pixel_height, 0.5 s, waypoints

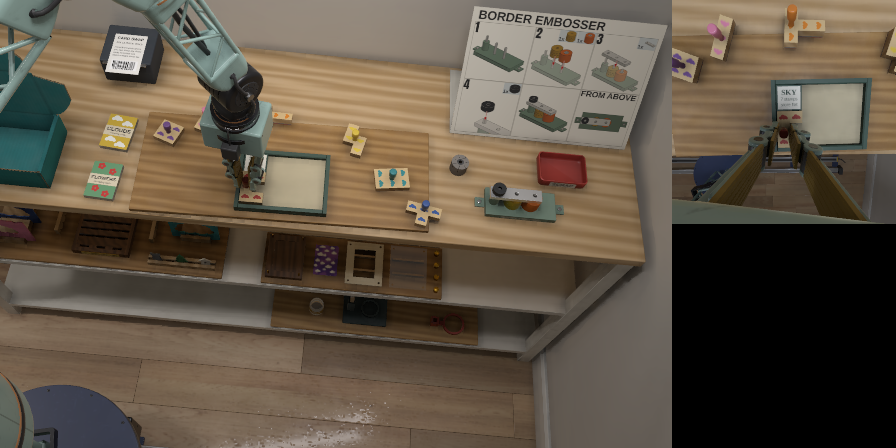R -126 1306 765, 1 100 1, 98 -1 -22, 22. Base. Camera 1375, 5 89 45, 100 -5 0

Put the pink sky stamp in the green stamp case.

R244173085500500500506 B500500500
